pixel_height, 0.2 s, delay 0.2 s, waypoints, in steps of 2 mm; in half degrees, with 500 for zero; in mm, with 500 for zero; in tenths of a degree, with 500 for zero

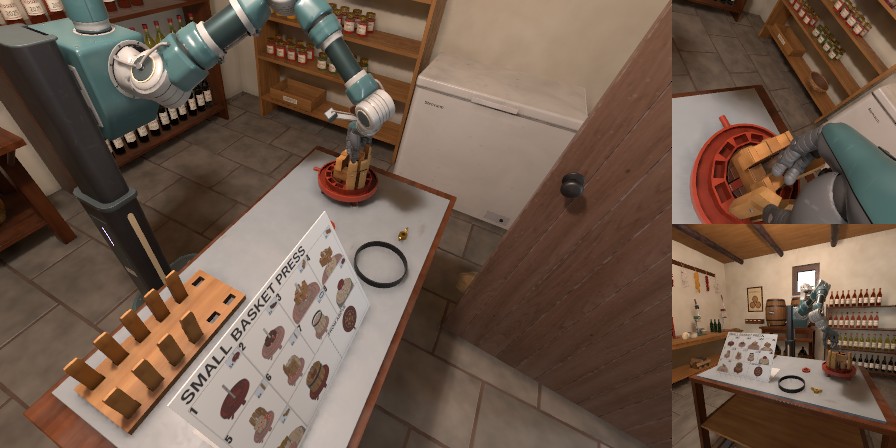R 97 545 809, 0 100 0, -9 0 100, 27, tips 16 26 124, 24 68 126, 7 68 125, -10 41 62, -22 40 56. Base. Camera 1549, 6 72 69, 100 -8 0

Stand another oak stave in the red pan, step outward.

R334168503500482500501t500500500i499501500m500500500r500500503l500501501 B500500500
